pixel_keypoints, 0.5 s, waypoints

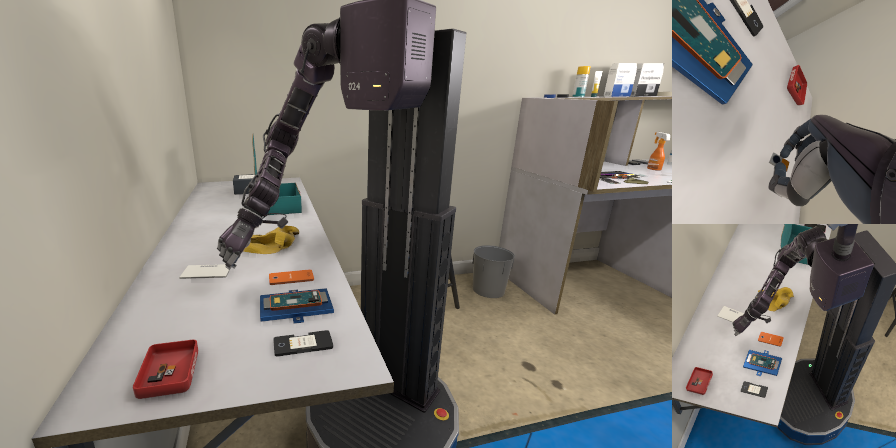R -268 104 943, -44 78 45, -19 40 -89, 3, tips 15 27 90, 16 48 92, 6 37 53, -9 35 47, -18 35 43. Base. Camera 1257, -1 -94 -34

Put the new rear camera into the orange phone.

R418516475416577469411580479t500505498i501496498m500500500r500500500l500500500 B500500500
